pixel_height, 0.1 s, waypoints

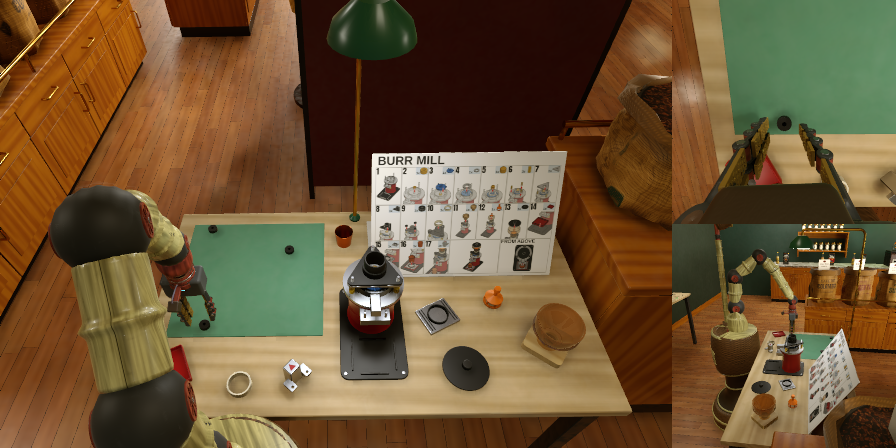R -365 1016 598, 0 100 0, 100 0 5, 48. Base. Camera 1084, -1 75 67, 100 1 0

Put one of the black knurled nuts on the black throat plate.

R199315060501500499500 B500499500
